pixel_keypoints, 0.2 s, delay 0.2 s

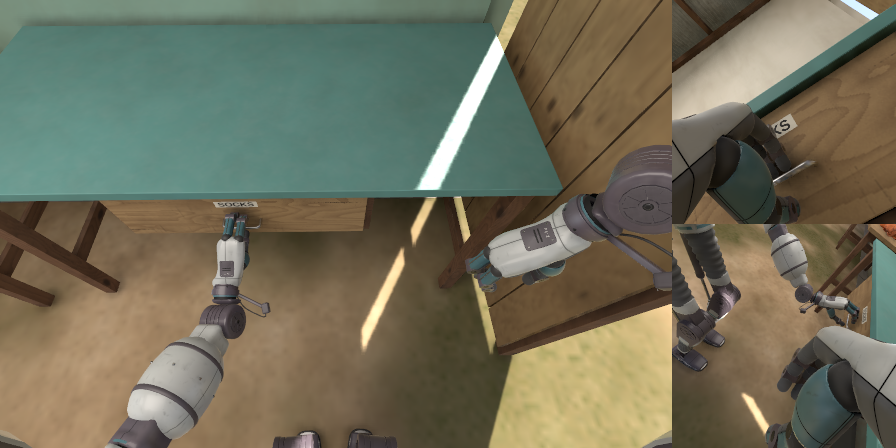R 306 97 582, 25 48 84, -97 12 22, 43, tips 21 26 153, 30 90 154, 6 90 154. L -253 9 904, 0 -62 78, 0 78 62, 32, tips 21 -30 153, 30 -83 151, 6 -82 152. Base. Head 0 60. Camera 1440, 0 -50 -87

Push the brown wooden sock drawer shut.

R687539501689578502654582500t500499500i500500500 L397549497410519507405485487t501505501i503474503m499477502 B500500500 E500501
